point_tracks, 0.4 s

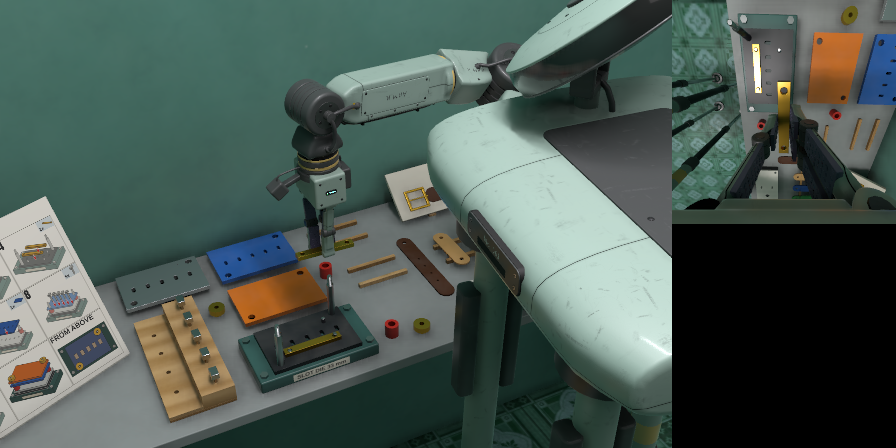R -19 31 1388, 5 83 56, -42 -49 76, 13. Base. Camera 1774, -5 -82 -57
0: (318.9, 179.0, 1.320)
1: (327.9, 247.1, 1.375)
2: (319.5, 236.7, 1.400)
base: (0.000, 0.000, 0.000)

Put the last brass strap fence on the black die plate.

0: (292.5, 232.5, 1.335)
1: (301.1, 296.5, 1.392)
2: (295.1, 287.5, 1.413)
